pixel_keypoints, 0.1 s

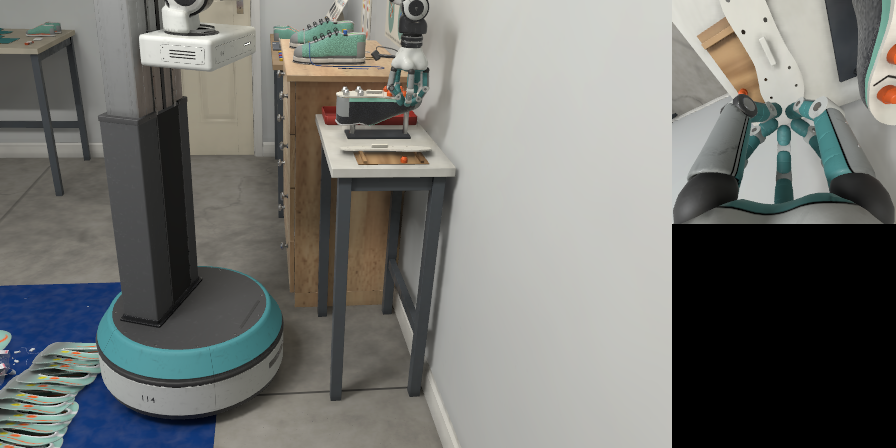R 200 -348 1688, -3 90 43, 95 -11 29, 17, tips 0 -18 145, 16 -5 144, 10 13 144, -9 13 144, -15 -5 144. Camera 1379, 3 -90 -43

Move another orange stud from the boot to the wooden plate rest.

R573233518565298518573297518t500504498i494502497m496494497r504495497l506502497
